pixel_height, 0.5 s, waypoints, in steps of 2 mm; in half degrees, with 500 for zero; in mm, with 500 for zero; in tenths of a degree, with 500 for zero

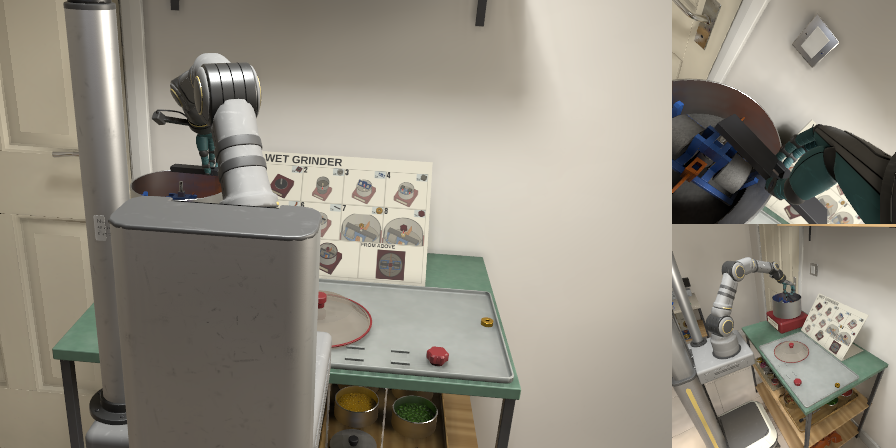R -252 425 1383, 1 100 1, 22 -1 98, 21, tips 13 24 104, 19 57 105, 5 57 105. Base. Camera 1506, 2 37 93, 100 -4 0

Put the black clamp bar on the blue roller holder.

R179168532500485501485t502516495i499490497m500493498 B500500500
